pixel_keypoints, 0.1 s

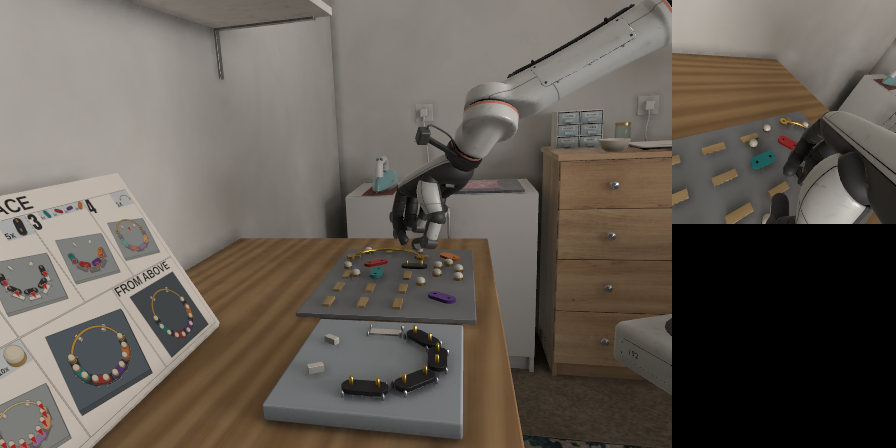R 144 47 945, -15 98 12, -39 -17 91, 13, tips 25 42 155, 24 92 157, 9 62 105, -14 57 94, -30 56 85. Base. Camera 334, -6 -97 -22

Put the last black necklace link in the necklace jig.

R583444544574533552570528553t500500500i500500500m500500500r500500500l500500500 B500500500
